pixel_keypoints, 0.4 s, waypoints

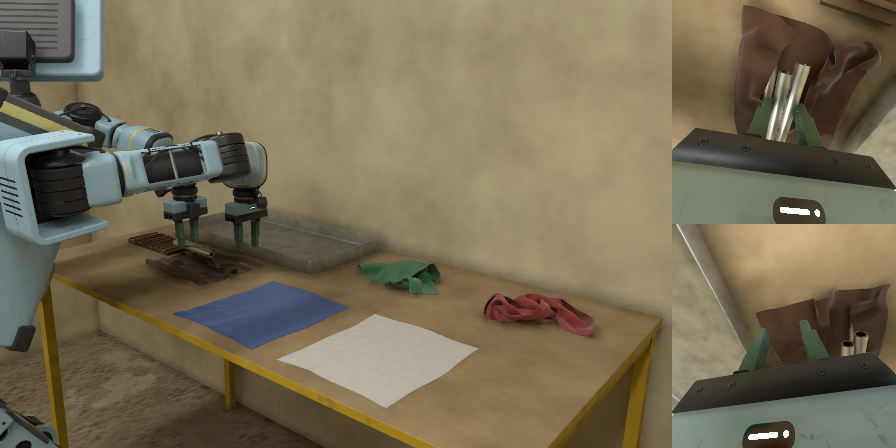R -239 56 1712, -1 97 26, -65 19 -73, 43. L -404 50 1730, 0 97 26, 65 -19 74, 32. Base. Camera 1366, 1 -97 -26

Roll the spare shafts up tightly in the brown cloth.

R410465500 L347462498357524496344529499
